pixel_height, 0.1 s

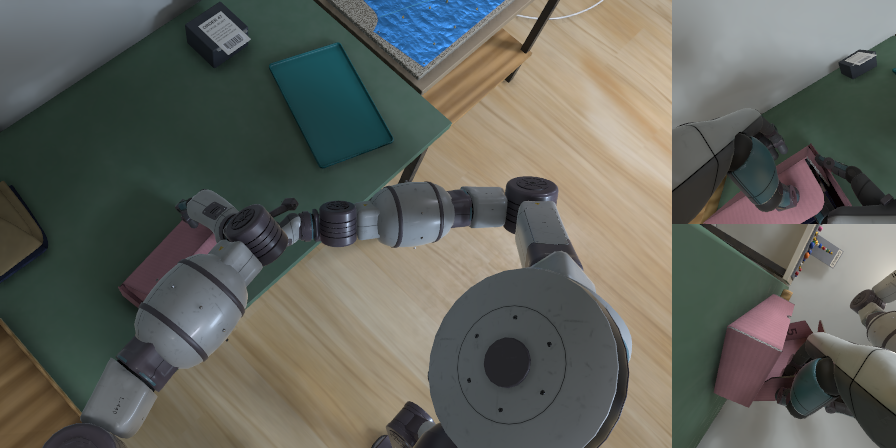R -88 1389 593, -87 7 49, -49 -6 -87, 0, tips 24 52 151, 29 69 153, 6 71 154. L -102 1310 542, -7 100 4, 79 8 -61, 57, tips 21 -18 153, 30 -95 154, 6 -95 154. Base. Camera 1509, 11 91 39, 99 -11 0

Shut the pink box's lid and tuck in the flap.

R222220122500500500500t499521490i500485494m500493497 L208228176492500490496t500496499i500500500m500500500 B500500500
